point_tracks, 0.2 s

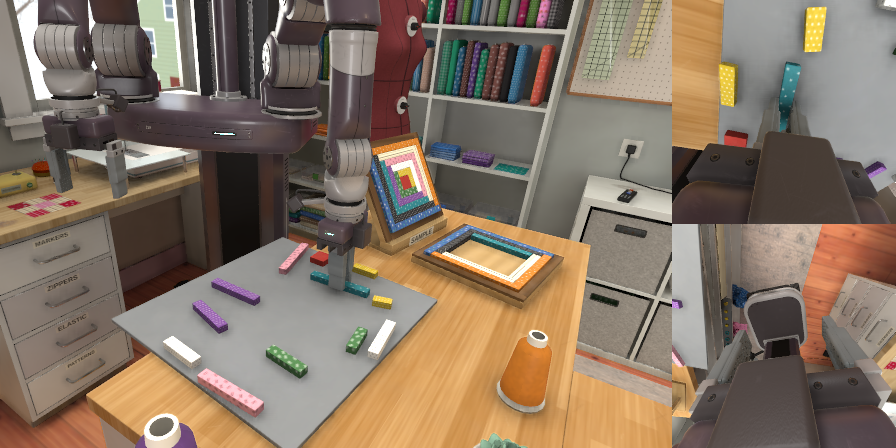R -425 -65 742, -5 91 41, -99 -11 11, 94. L 8 98 760, -5 91 41, -47 34 -81, 15. Base. Camera 1130, 5 -91 -41
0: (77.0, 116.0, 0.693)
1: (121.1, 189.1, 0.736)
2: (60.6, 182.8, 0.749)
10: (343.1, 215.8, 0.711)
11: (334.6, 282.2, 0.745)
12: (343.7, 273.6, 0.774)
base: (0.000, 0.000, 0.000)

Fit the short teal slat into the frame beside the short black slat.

0: (77.1, 116.0, 0.694)
1: (121.1, 189.0, 0.736)
2: (60.6, 182.8, 0.749)
10: (343.3, 214.2, 0.710)
11: (336.7, 278.9, 0.750)
12: (341.9, 273.9, 0.767)
